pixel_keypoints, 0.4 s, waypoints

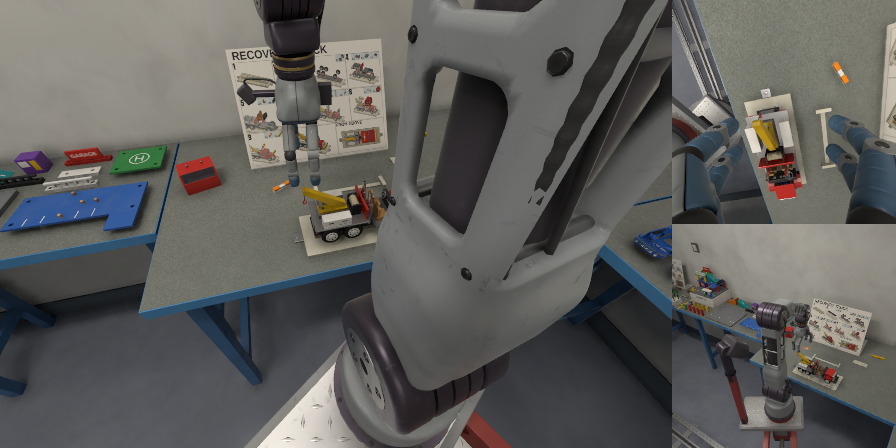R -59 -121 513, 1 68 74, -8 -73 68, 99, tips 18 -57 146, 18 58 146, -18 58 146, -18 -57 146. Base. Camera 1271, 0 -68 -73

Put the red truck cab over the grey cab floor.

R389282597389398595421357568t500500500i500500500m500500500r500499500 B500500500
